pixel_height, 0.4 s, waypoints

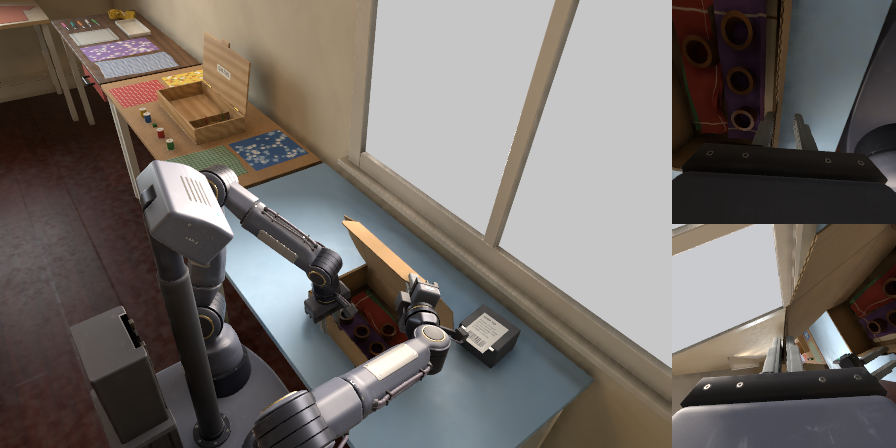R 196 771 753, 2 21 98, -28 94 -20, 6. L 18 1001 813, 8 99 6, -81 10 -58, 28. Base. Camera 1070, 2 63 78, 100 -3 0

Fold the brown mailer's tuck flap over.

R411282295506500491499 L323327070500500500497 B500500500
